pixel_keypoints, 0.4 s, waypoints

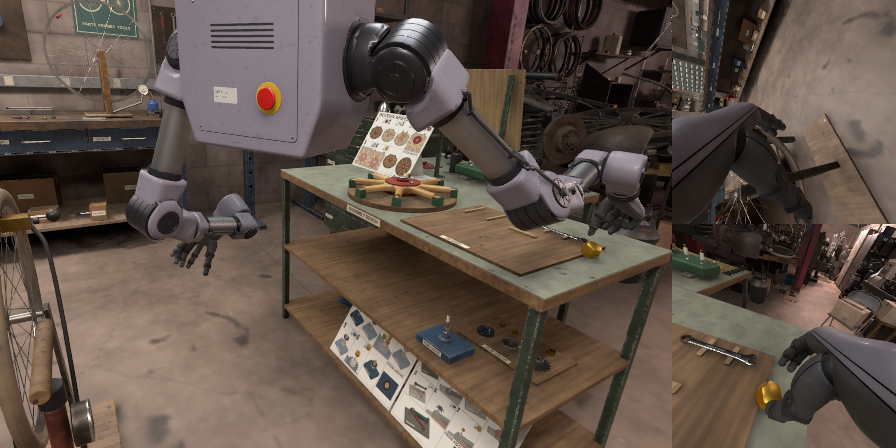R 685 13 1093, -18 78 60, 90 -11 42, 52, tips 15 13 125, 23 80 125, 5 80 125, -11 40 66, -27 37 60. L -423 132 1273, -30 94 -15, 74 13 -66, 96, tips 15 12 123, 26 -105 124, 5 -106 125, -16 -106 122, -40 -102 103. Base. Camera 1232, 4 -94 -33

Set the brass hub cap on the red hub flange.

R791468506755525506767519509t500500500i500500500m500500500r500500501l500500501 L373508500370570500350558500m500500500 B500500500
